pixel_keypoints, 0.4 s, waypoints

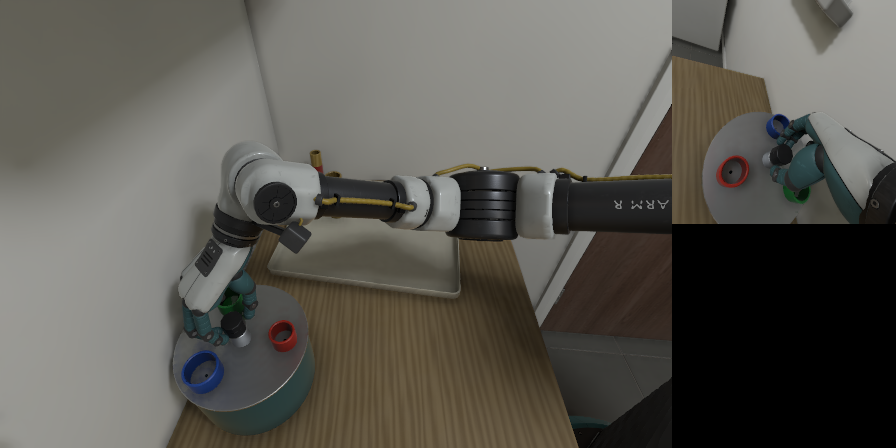R -148 142 486, 9 73 67, -73 51 -45, 32, tips 15 23 124, 24 71 125, 6 71 125, -10 40 65, -22 40 59. Base. Camera 1325, -9 -74 -67

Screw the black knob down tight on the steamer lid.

R367566501405633494388660503t500505499i499495499m500496499r500501501l501499501 B500500500
